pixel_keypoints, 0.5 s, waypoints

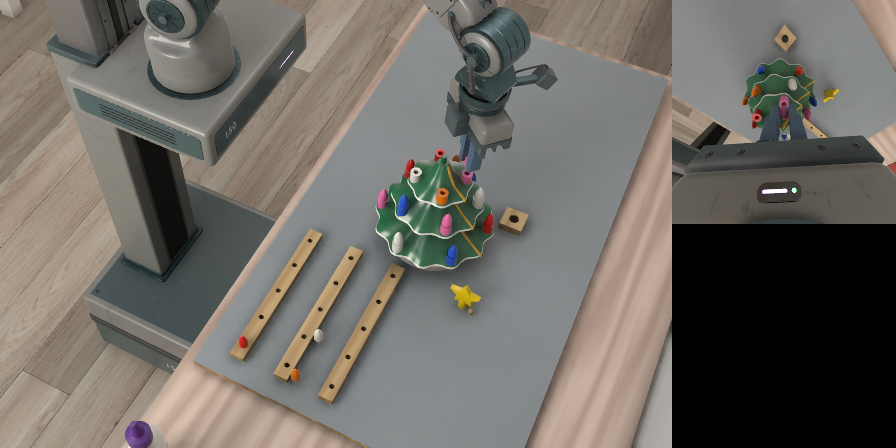R 198 -97 1233, -1 58 81, 34 76 -55, 13. Base. Camera 1155, 0 -58 -81

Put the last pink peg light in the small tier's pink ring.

R641330515627404512635423514 B500500500
